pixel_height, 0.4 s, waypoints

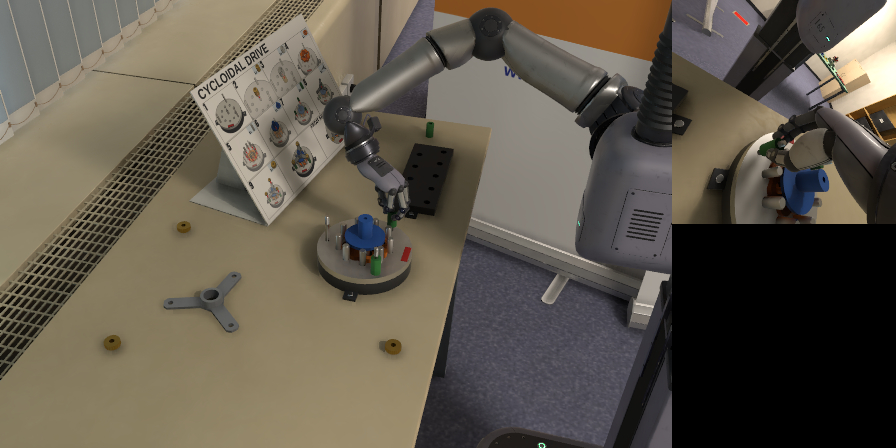R 102 820 1101, 7 100 -3, 74 -7 -67, 12, tips 13 27 104, 20 52 105, 5 51 105, -8 35 50. Base. Camera 903, 0 61 79, 100 0 0

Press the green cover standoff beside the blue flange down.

R390216070500500500488t500502500i500499500m500499500r500500500 B500500500
